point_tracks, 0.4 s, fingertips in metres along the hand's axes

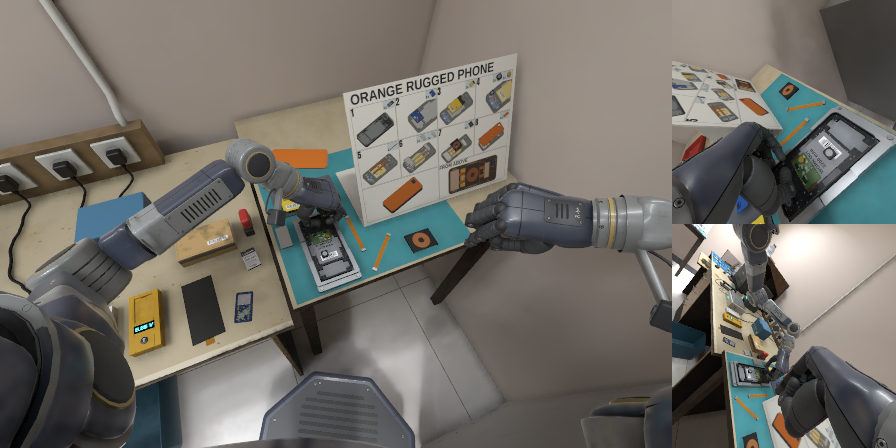R 204 25 443, -37 27 89, -88 -41 -24, 0, tips 21 44 80, 17 48 124, 6 43 74, -10 40 66, -22 39 60. L -29 0 679, 1 56 83, -98 18 -11, 3, tips 18 -34 106, 18 -59 107, 6 -44 74, -10 -40 66, -21 -39 59. Base. Head 6 56. Camera 604, 0 -56 -83
0: (554.4, 216.1, 0.337)
1: (477.1, 242.3, 0.446)
2: (466.7, 237.1, 0.441)
3 thumb: (0.021, 0.044, 0.080)
4 index: (0.017, 0.048, 0.124)
5 middle: (0.006, 0.043, 0.074)
6 ring: (-0.010, 0.040, 0.066)
7 little: (-0.022, 0.039, 0.060)
10: (319.6, 188.5, 0.579)
11: (317.5, 223.8, 0.678)
12: (327.3, 222.0, 0.680)
13 thumb: (0.018, -0.034, 0.106)
14 index: (0.018, -0.059, 0.107)
15 middle: (0.006, -0.044, 0.074)
16 ring: (-0.010, -0.040, 0.066)
17 little: (-0.021, -0.039, 0.059)
base: (0.000, 0.000, 0.000)
head: (0.106, 0.979)

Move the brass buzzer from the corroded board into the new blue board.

0: (554.5, 216.2, 0.336)
1: (477.0, 242.4, 0.445)
2: (466.7, 237.2, 0.441)
3 thumb: (0.021, 0.044, 0.081)
5 middle: (0.006, 0.043, 0.075)
10: (319.8, 191.3, 0.586)
11: (317.6, 225.8, 0.684)
12: (327.5, 224.1, 0.686)
13 thumb: (0.017, -0.033, 0.107)
14 index: (0.018, -0.060, 0.108)
head: (0.103, 0.977)
